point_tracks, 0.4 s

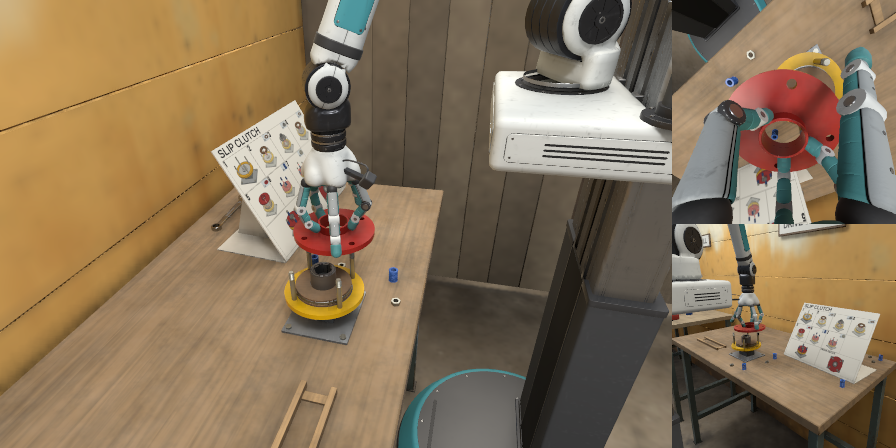R -5 -5 804, 5 85 52, -96 -10 25, 52, tips 0 -34 146, 100 -33 140, 20 27 146, -20 28 147, -90 -29 145. Base. Camera 591, -4 -86 -51
0: (329.0, 160.8, 0.742)
1: (351.3, 222.2, 0.795)
2: (314.2, 218.5, 0.813)
3: (0.000, -0.034, 0.146)
4: (0.100, -0.033, 0.140)
5: (0.020, 0.027, 0.146)
6: (-0.020, 0.028, 0.147)
7: (-0.090, -0.029, 0.145)
base: (0.000, 0.000, 0.000)

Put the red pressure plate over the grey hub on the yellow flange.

0: (315.3, 180.1, 0.713)
1: (334.7, 242.5, 0.767)
2: (304.8, 238.5, 0.782)
3: (0.000, -0.011, 0.135)
5: (0.007, 0.011, 0.137)
6: (-0.008, 0.009, 0.137)
7: (-0.089, -0.029, 0.145)
